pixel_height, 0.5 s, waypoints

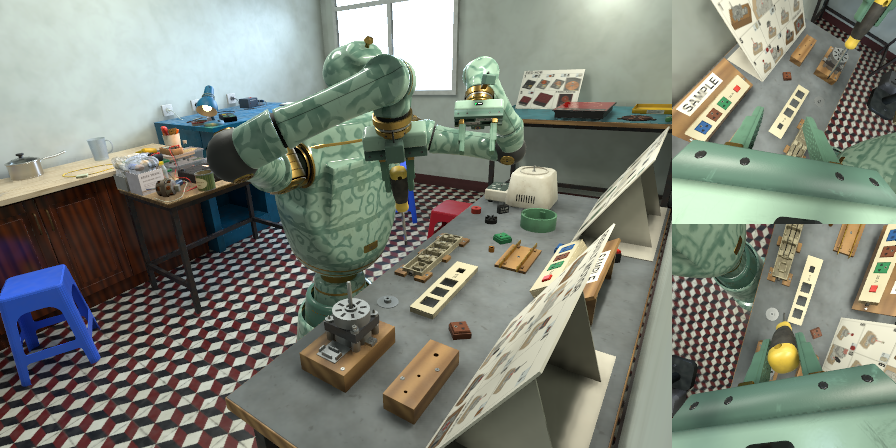R 102 260 788, 10 95 30, 99 -6 -16, 32. L 312 255 989, -20 75 -63, -95 0 31, 56. Base. Camera 581, -3 39 92, 100 8 0

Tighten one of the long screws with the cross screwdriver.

R350200309470490509490 L476148326 B500500500
